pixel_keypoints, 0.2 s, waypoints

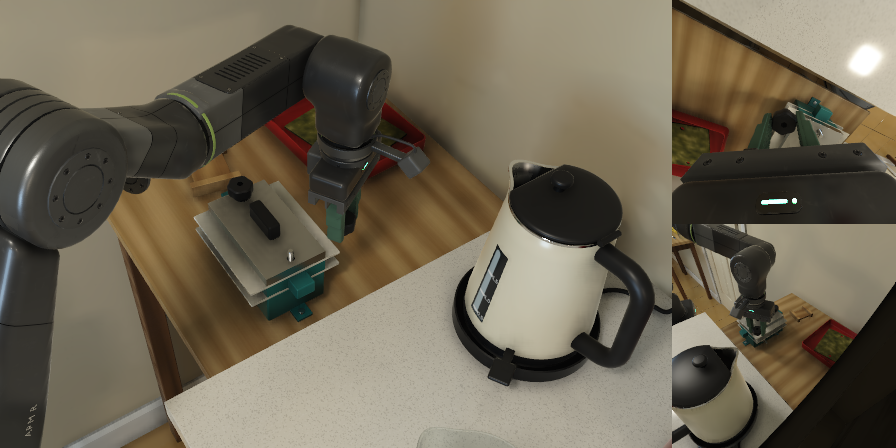R 9 -4 974, -3 68 73, -42 65 -63, 33. Camera 838, 3 -68 -73

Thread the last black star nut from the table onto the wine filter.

R491390481488477482488516484
